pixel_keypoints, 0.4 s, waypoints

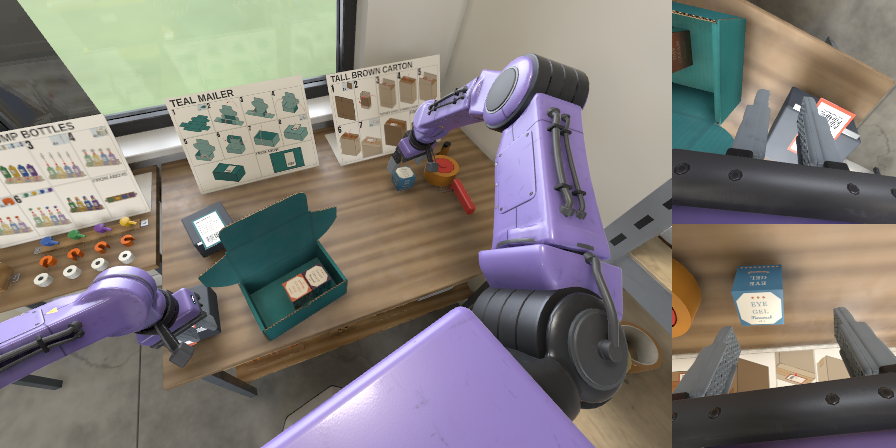R 212 -185 894, -12 32 94, -90 37 -24, 88. L -268 208 575, 14 50 86, -82 54 -18, 28. Base. Head -32 54. Camera 742, 0 -58 -81

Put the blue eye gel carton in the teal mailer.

R578398598579419583551429593 L326634501355665500376643500 B500500500
